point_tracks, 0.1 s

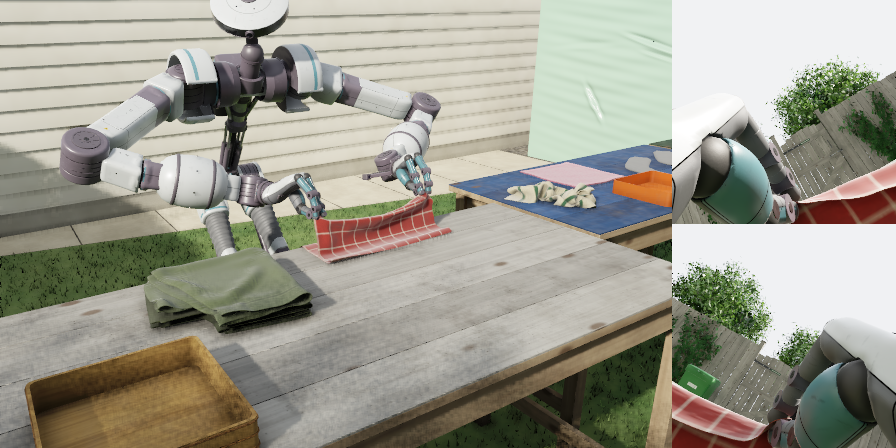R -42 -31 1531, 62 67 -41, 34 -70 -62, 0, tips 21 40 152, 29 54 152, 7 52 150. L 248 -99 1705, 34 73 -59, -17 67 73, 0, tips 19 -42 153, 29 -53 151, 7 -56 153. Base. Camera 1383, -2 -94 -33
0: (290.8, 180.9, 1.580)
1: (317.4, 213.6, 1.537)
2: (319.9, 208.0, 1.525)
3: (0.021, 0.040, 0.152)
4: (0.029, 0.054, 0.152)
5: (0.007, 0.052, 0.150)
10: (404.9, 159.8, 1.776)
11: (421.1, 190.6, 1.712)
12: (423.0, 185.6, 1.697)
13: (0.019, -0.042, 0.153)
14: (0.029, -0.053, 0.151)
15: (0.007, -0.056, 0.153)
base: (0.000, 0.000, 0.000)

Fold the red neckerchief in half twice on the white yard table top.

0: (291.9, 178.2, 1.573)
1: (318.3, 211.5, 1.531)
2: (321.0, 206.0, 1.519)
3: (0.025, 0.066, 0.142)
4: (0.029, 0.042, 0.146)
5: (0.007, 0.051, 0.149)
10: (406.5, 157.3, 1.765)
11: (422.5, 188.9, 1.704)
12: (424.6, 184.0, 1.689)
13: (0.025, -0.072, 0.141)
14: (0.029, -0.041, 0.145)
15: (0.007, -0.051, 0.150)
